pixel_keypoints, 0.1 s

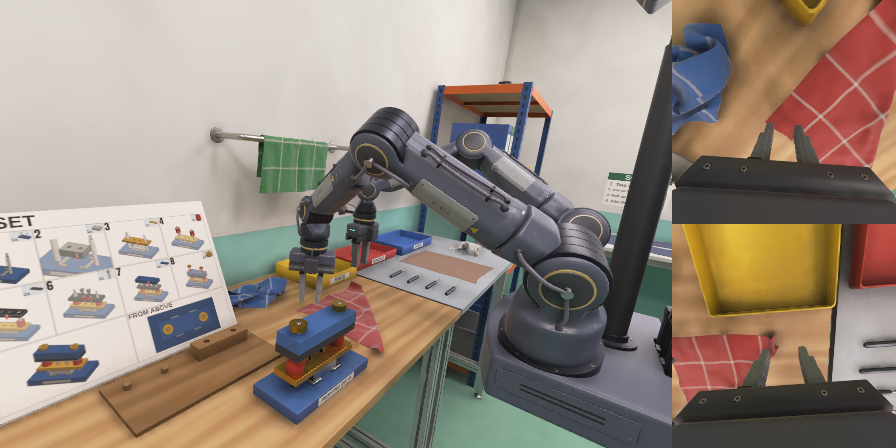R 71 114 1059, -9 97 20, 59 -11 80, 40. L -66 185 881, -9 98 20, 100 9 -2, 28. Base. Camera 406, 9 -97 -20

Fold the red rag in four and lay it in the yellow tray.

R527490501518550501528544501 L477545505482613508464611502 B500500500
